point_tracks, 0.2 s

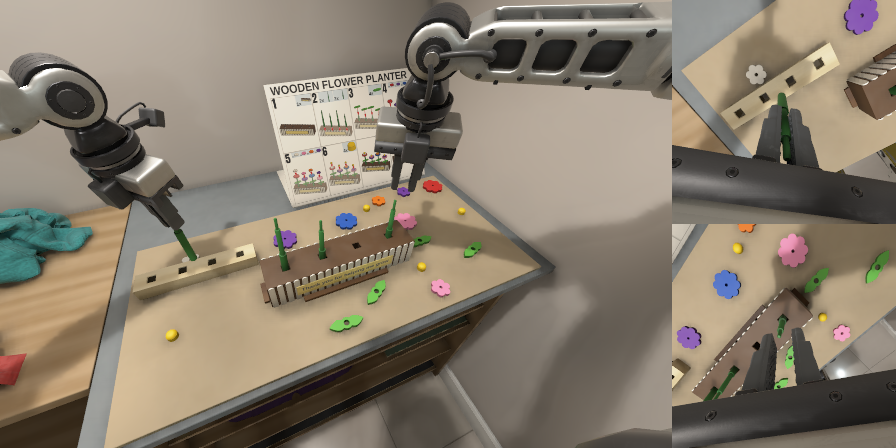R 117 -72 458, 2 60 80, 98 15 -14, 18. L -270 -7 437, 6 62 78, 92 27 -28, 8. Base. Head -13 44. Camera 1286, 0 -72 -69
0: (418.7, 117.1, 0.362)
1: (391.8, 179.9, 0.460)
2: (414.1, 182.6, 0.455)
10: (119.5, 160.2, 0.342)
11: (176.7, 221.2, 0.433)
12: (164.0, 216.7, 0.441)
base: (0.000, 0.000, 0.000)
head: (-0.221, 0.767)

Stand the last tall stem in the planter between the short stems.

0: (427.9, 113.1, 0.374)
1: (400.9, 177.6, 0.469)
2: (422.7, 182.2, 0.459)
10: (159.1, 149.0, 0.339)
11: (206.6, 212.2, 0.431)
12: (196.7, 209.0, 0.436)
head: (-0.222, 0.766)
